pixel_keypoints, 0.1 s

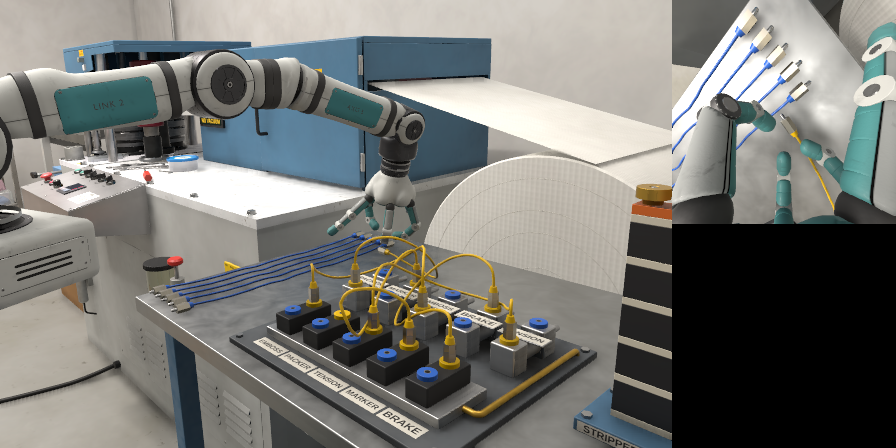R 102 24 1241, -12 88 45, 54 44 -72, 40, tips 0 -28 133, 112 -37 129, 16 23 132, -17 23 133, -111 -36 131. Base. Camera 1189, -3 -97 -26

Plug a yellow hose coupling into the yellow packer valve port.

R555448502537512504556533500t500500500i500500500m500500500r500500500l498499498 B500500500
